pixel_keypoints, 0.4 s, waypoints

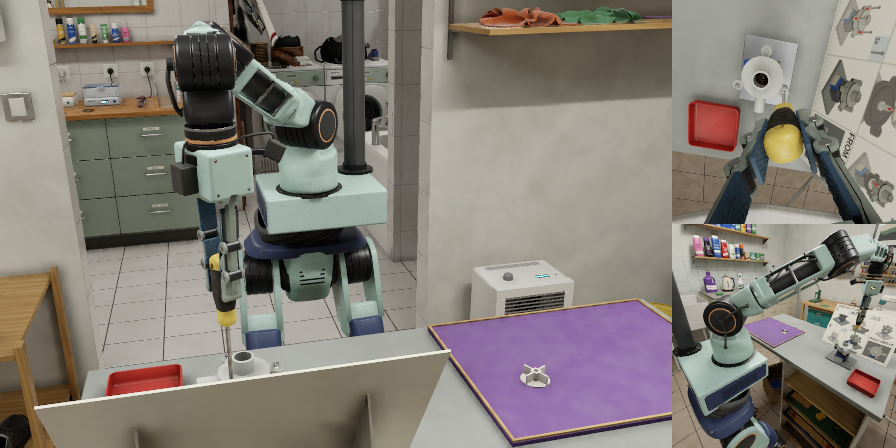R -150 73 881, 2 94 34, 62 25 -74, 31. Base. Camera 636, -2 -94 -34

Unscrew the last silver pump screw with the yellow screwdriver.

R380450499383575487390582512 B500500500
